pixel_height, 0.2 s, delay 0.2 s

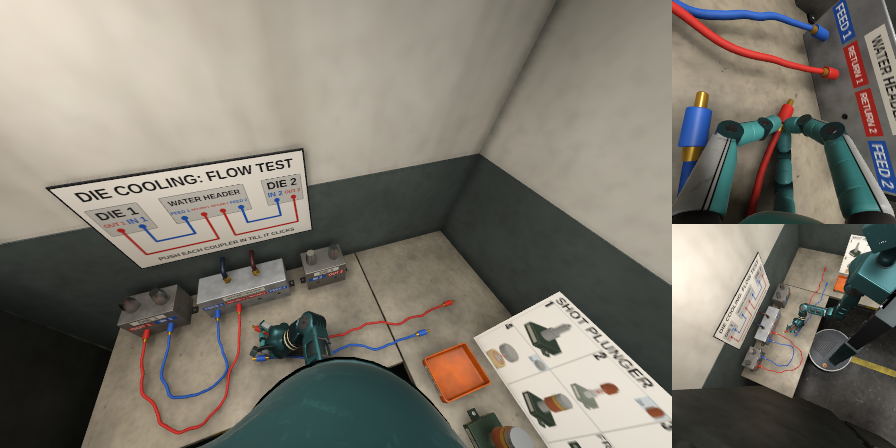R -253 831 262, -70 58 42, 31 -28 91, 7, tips 0 -13 151, 8 4 149, -11 7 151. Base. Camera 852, 0 73 68, 100 0 0

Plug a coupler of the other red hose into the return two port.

R263328019498536502493t500514493i485491490m519490488 B500500500
